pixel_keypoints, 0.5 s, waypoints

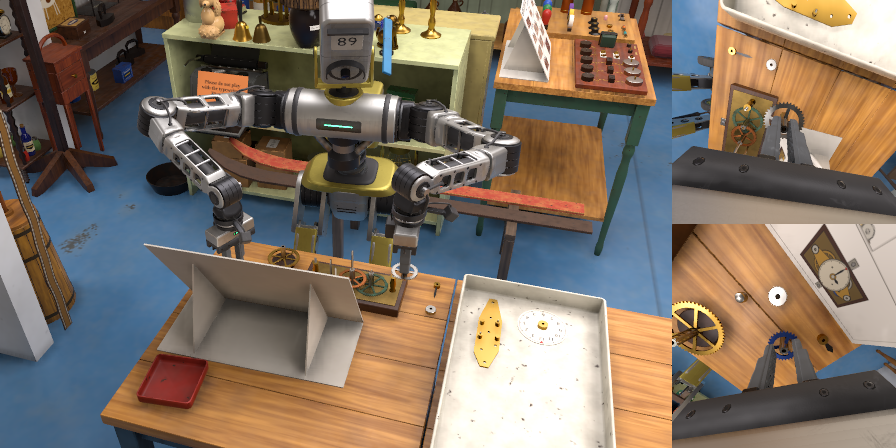R -249 96 1562, 1 80 60, -69 44 -58, 24. L 147 87 1356, 0 80 60, -20 59 -78, 10. Base. Camera 1049, 0 -80 -59

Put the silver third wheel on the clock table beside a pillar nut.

R393498500405551500391563500 L594562522590629524590619517 B500500500
